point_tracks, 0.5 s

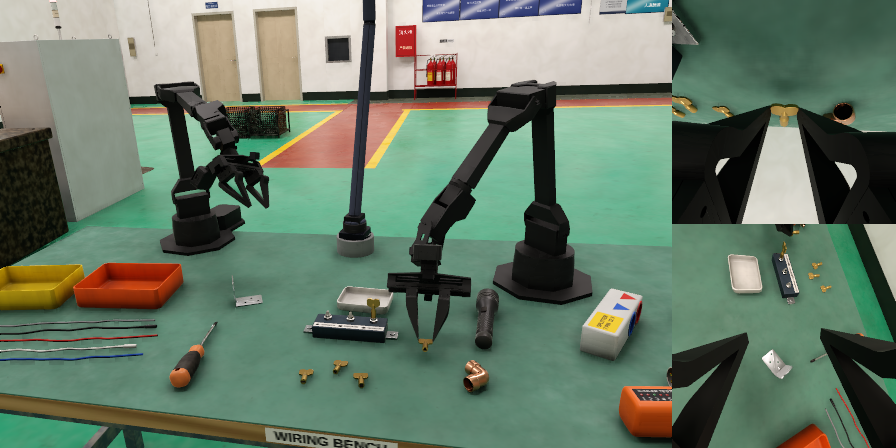R -171 -44 1115, 46 86 -21, -42 0 -91, 66. L 159 194 930, -13 90 -41, 97 3 -24, 24. Camera 1391, -5 -94 -33
0: (230.8, 155.3, 1.141)
1: (265.4, 203.0, 1.154)
2: (242.8, 201.6, 1.076)
10: (428.8, 269.2, 0.979)
11: (437.6, 333.7, 0.924)
12: (412.4, 331.6, 0.935)

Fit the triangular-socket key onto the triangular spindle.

0: (230.8, 155.3, 1.141)
1: (265.4, 203.0, 1.154)
2: (242.9, 201.6, 1.076)
10: (428.7, 264.3, 0.976)
11: (436.3, 328.8, 0.922)
12: (413.8, 327.0, 0.931)
